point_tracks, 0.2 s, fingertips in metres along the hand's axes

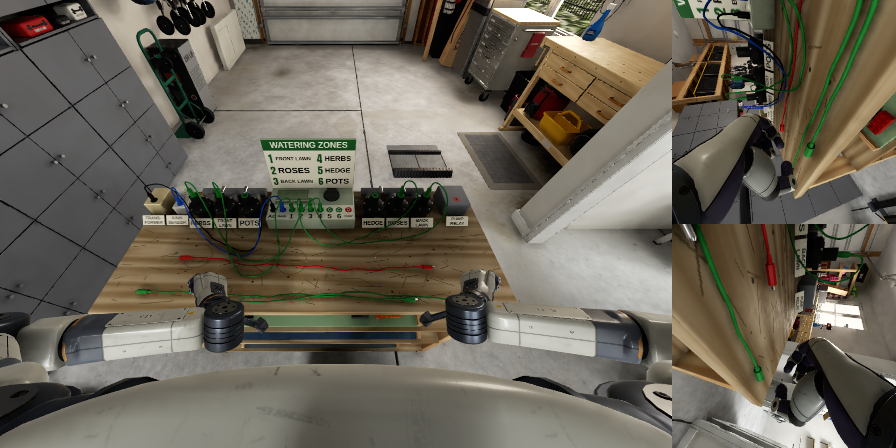R 403 188 597, 78 43 45, 8 -79 61, 9, tips 18 30 106, 18 64 108, 7 43 75, -10 40 66, -22 39 60. L -360 194 592, -78 40 47, 5 80 -60, 10, tips 17 -29 107, 18 -65 107, 6 -43 74, -10 -40 66, -22 -39 59. Base. Head 0 53. Camera 1519, 0 -60 -80
0: (462.7, 279.7, 0.543)
1: (488.2, 299.1, 0.588)
2: (484.6, 288.4, 0.606)
3 thumb: (0.018, 0.030, 0.106)
4 index: (0.018, 0.064, 0.108)
5 middle: (0.007, 0.043, 0.075)
6 ring: (-0.010, 0.040, 0.066)
7 little: (-0.022, 0.039, 0.060)
10: (223.6, 284.1, 0.536)
11: (196.8, 302.3, 0.583)
12: (200.5, 290.9, 0.602)
13 thumb: (0.017, -0.029, 0.107)
14 index: (0.018, -0.065, 0.107)
15 middle: (0.006, -0.043, 0.074)
16 ring: (-0.010, -0.040, 0.066)
17 little: (-0.022, -0.039, 0.059)
base: (0.000, 0.000, 0.000)
head: (-0.001, 0.926)

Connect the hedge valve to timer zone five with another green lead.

0: (460.0, 282.9, 0.554)
1: (485.0, 301.5, 0.601)
2: (481.6, 290.8, 0.618)
4 index: (0.018, 0.065, 0.108)
7 little: (-0.021, 0.039, 0.059)
10: (225.4, 286.6, 0.548)
11: (199.1, 304.2, 0.596)
12: (202.6, 293.0, 0.614)
14 index: (0.018, -0.065, 0.108)
17 little: (-0.021, -0.039, 0.059)
